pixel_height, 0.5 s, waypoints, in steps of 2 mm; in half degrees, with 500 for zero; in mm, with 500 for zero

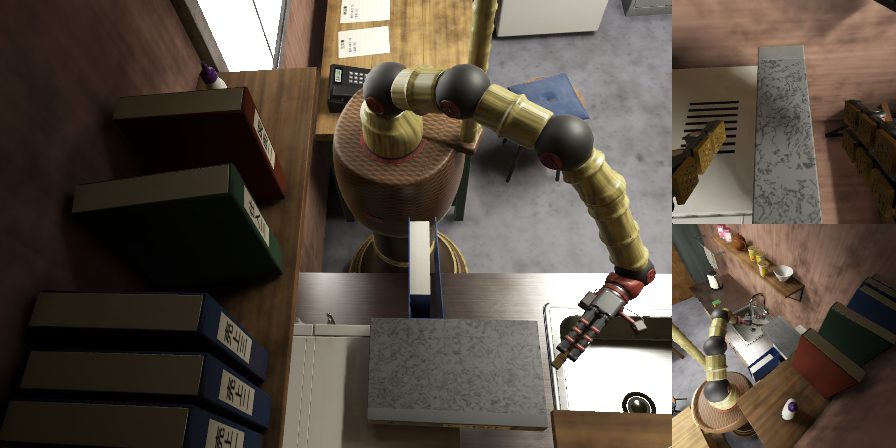R 321 1284 292, -71 -1 -71, 0 -100 1, 102. Camera 1586, -13 88 45, 99 14 0

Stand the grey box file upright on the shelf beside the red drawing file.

R523373153500500500500
